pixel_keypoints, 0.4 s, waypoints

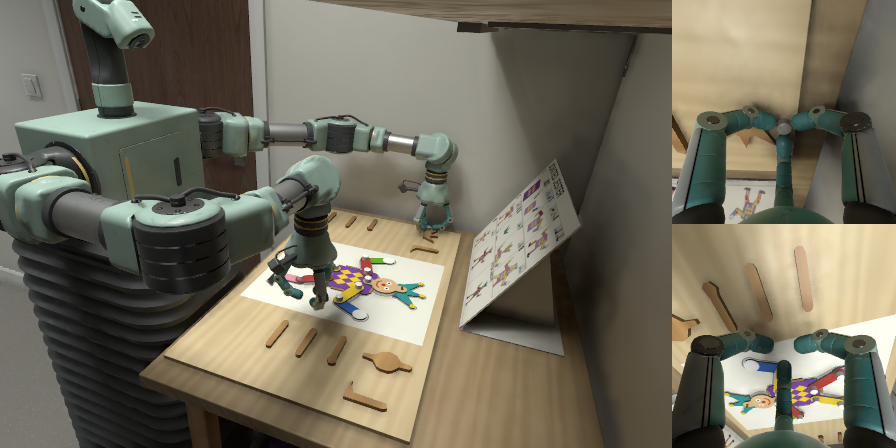R -50 144 794, -4 90 43, -40 -41 82, 26, tips 0 -21 132, 18 10 132, -18 11 132. L 271 14 1220, -4 90 44, -20 -43 88, 20, tips 0 18 133, 16 -9 133, -16 -9 133. Base. Camera 547, 4 -90 -44

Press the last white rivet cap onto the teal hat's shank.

R474528500477621497468599503t500500500i500500500m500500500 L596449500588502496592509503t500495500i495502500m505502500 B500500500
